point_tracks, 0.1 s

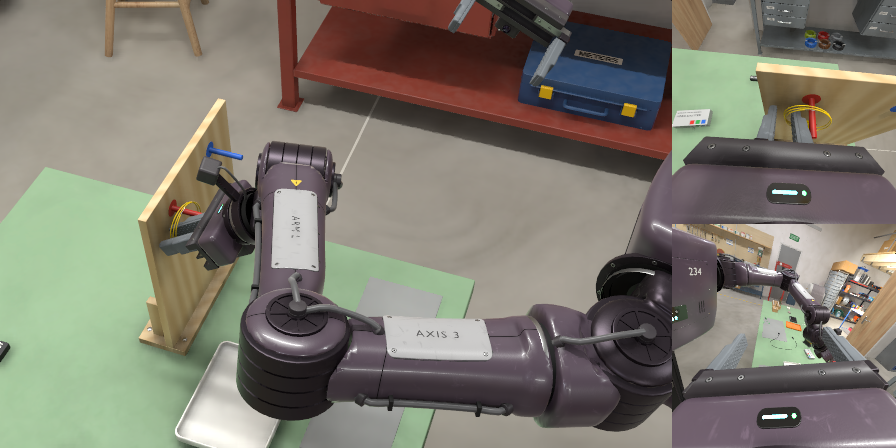R 200 -216 1155, -44 71 -55, -84 -55 -2, 110. L -213 20 1245, -78 20 60, 32 -69 65, 20. Camera 1165, 0 -67 -74
0: (529.9, -8.8, 1.221)
1: (541.7, 76.0, 1.157)
2: (453.5, 17.9, 1.154)
10: (239.2, 219.1, 1.173)
11: (180.9, 227.2, 1.258)
12: (168.0, 248.7, 1.232)

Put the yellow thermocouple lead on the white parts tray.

0: (529.9, -8.8, 1.221)
1: (541.6, 76.1, 1.157)
2: (453.5, 17.9, 1.154)
10: (238.7, 219.8, 1.174)
11: (177.6, 232.5, 1.253)
12: (170.5, 244.1, 1.239)
